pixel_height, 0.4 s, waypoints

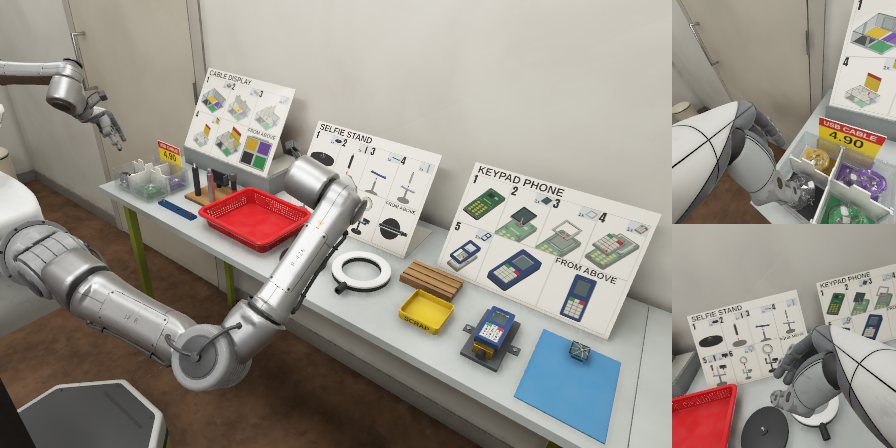R -5 466 874, -33 71 63, 88 0 47, 16, tips 16 35 134, 26 67 135, 7 67 135, -11 43 71. L -669 543 1351, 39 92 10, 27 -1 -96, 37, tips 13 -14 134, 16 -88 135, 6 -47 80, -11 -43 72. Base. Camera 705, 3 52 85, 100 -5 0

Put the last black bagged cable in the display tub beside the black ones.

R322198239500500500499t500500500i500499500r500500500 L112128205502519492502t500501500i500499500m500500500r500500499 B500500500
